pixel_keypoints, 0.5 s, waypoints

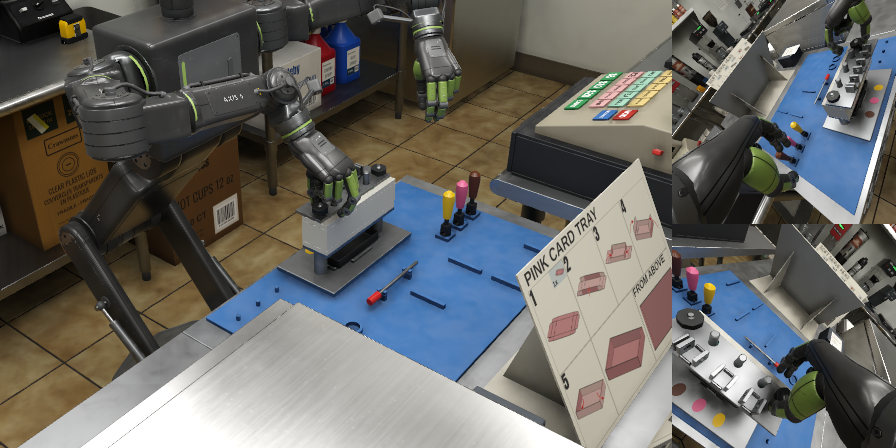R -6 -35 1413, -1 84 55, 87 28 -41, 39, tips 14 15 125, 23 69 125, 7 69 125, -10 40 66, -21 39 59. L 182 -227 1606, -1 84 54, -29 -52 80, 37, tips 15 -21 124, 24 -72 126, 6 -73 126, -10 -40 66, -22 -39 60. Base. Camera 908, 0 -84 -55

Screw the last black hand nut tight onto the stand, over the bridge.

R477377501466463500489474503t502511499i500500500m500500500r500500500l500500500 L595243501585320502597339499t500500500i500500500m500500500r500500499l500500500 B500500501
